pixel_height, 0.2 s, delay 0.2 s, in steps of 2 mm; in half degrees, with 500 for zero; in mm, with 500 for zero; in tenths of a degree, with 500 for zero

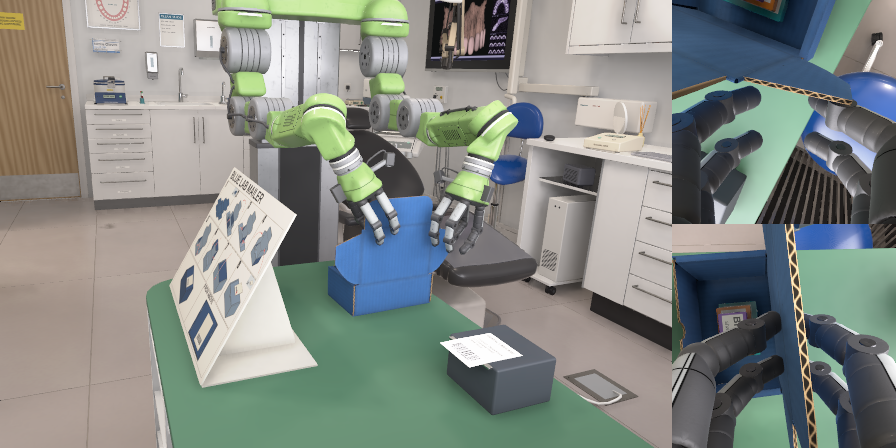R 104 300 1015, 49 87 10, 35 -9 -93, 0, tips 18 -7 147, 18 7 147, -18 8 147, -18 -7 146. L 244 328 1044, -27 95 -12, 70 28 65, 32, tips 18 24 147, 18 -24 147, -18 -24 147, -18 24 146. Base. Camera 1216, 1 27 96, 100 -3 0

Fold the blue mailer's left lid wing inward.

R383232458500500500500t500534476i500457465m500454463r500541467 L444239446518442501501t500500500i500500500m500500500r500499500 B500500500
